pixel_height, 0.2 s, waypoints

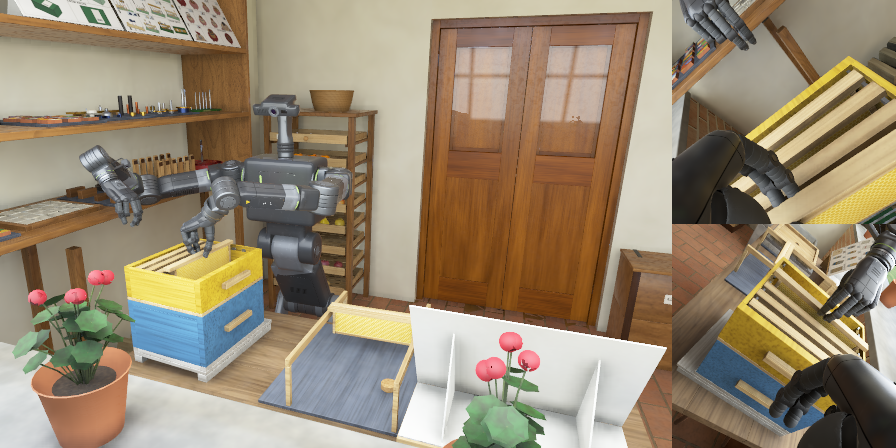R -661 425 1496, 0 100 0, 91 0 -42, 27, tips 15 25 124, 24 68 126, 6 68 126, -10 40 66, -21 39 60. L -390 469 1329, -4 100 3, 91 5 -41, 16, tips 15 -30 124, 24 -61 126, 6 -62 125, -10 -43 56, -22 -42 51. Base. Camera 785, 0 27 96, 100 -1 0

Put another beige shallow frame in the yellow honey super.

R129220360500500500500t500500500i500500500m500500500r500500499l500500500 L200254307501500499485t503472489i498516494m499512495r500500500l500500500 B500500500
